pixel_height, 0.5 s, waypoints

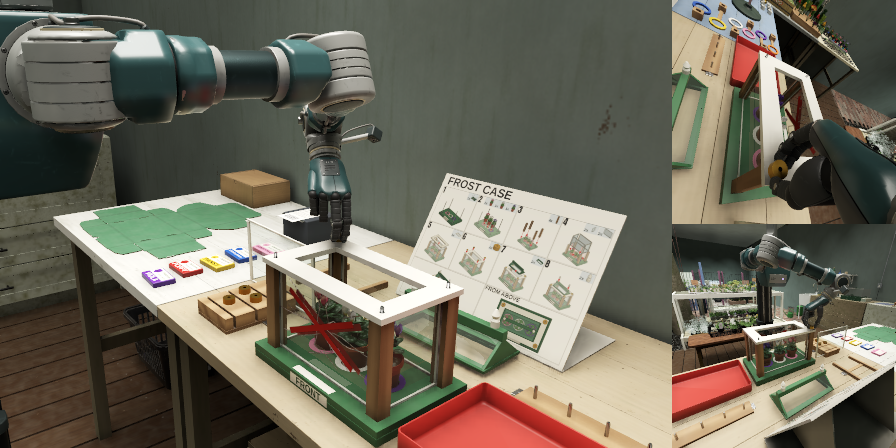R 7 352 1052, 0 100 0, 17 0 -99, 17, tips 16 32 124, 24 65 126, 6 63 125, -10 42 56, -22 42 51. Base. Camera 565, 0 30 95, 100 -1 0

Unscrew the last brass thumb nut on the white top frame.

R337230215500368499486t501511497i499492498m500496499r500500500l501498501 B500499500
